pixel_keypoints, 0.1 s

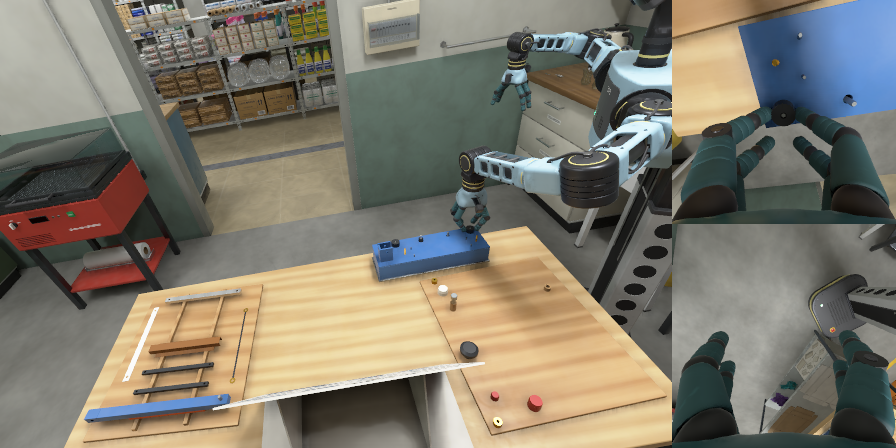R 704 -487 1371, 15 79 59, 57 42 -70, 112, tips 19 -66 131, 19 66 131, -19 66 131, -19 -66 131. L 415 -1 1062, 14 79 59, -99 7 14, 21, tips 19 18 131, 19 -20 131, -19 -18 131, -19 18 131. Base. Camera 770, -14 -79 -60

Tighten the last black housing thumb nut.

R677272500i500500500 L634450500622499501639497499t500501499i500500499m500504501r500496501 B500500500
